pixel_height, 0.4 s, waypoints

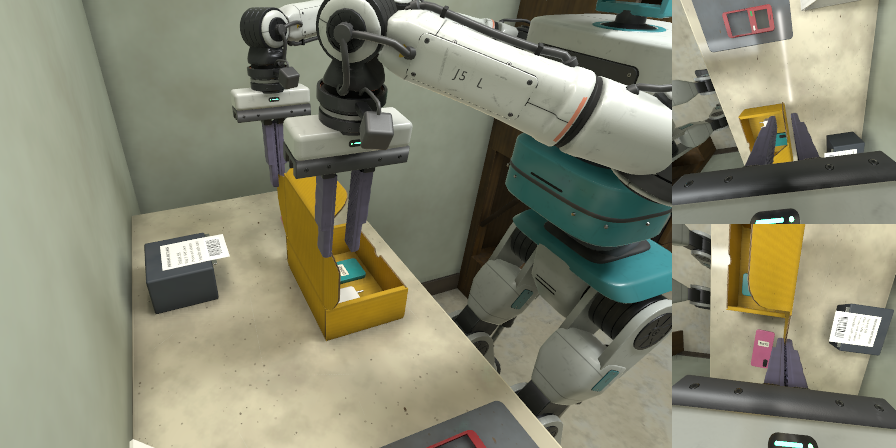R -105 366 721, 3 100 -8, -93 0 -37, 2. L 8 312 440, -5 99 9, -93 -1 -37, 26. Base. Camera 540, 1 54 84, 100 -1 0

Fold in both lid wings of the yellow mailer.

R277178174500498500498 L338251215500500499500
